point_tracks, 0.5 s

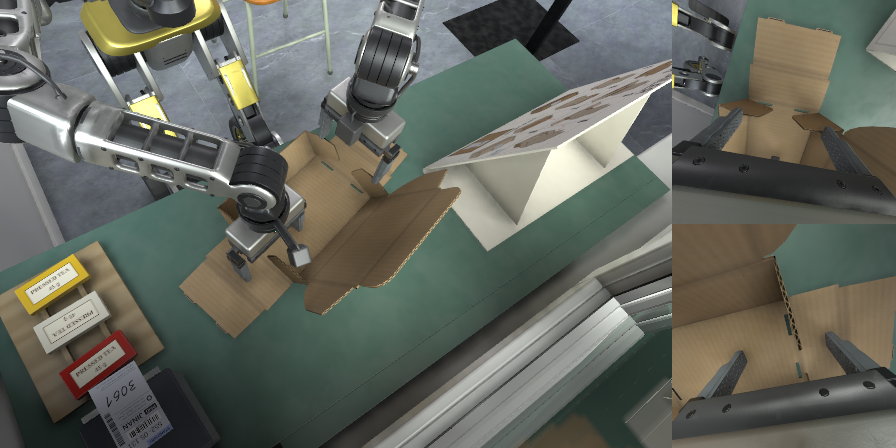R -105 40 688, -6 45 89, -64 66 -38, 110. L 25 -118 704, -16 41 90, 74 66 -17, 110. Base. Camera 663, 11 -42 -90
0: (264.3, 212.5, 0.581)
1: (297.5, 221.2, 0.713)
2: (241.7, 275.6, 0.663)
10: (366.7, 104.8, 0.597)
11: (379.3, 177.0, 0.693)
12: (321.8, 128.3, 0.715)
base: (0.000, 0.000, 0.000)

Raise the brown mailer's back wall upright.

0: (265.1, 217.6, 0.595)
1: (297.3, 225.3, 0.726)
2: (242.0, 278.5, 0.676)
10: (365.5, 112.3, 0.610)
11: (369.8, 175.0, 0.710)
12: (330.3, 141.8, 0.726)
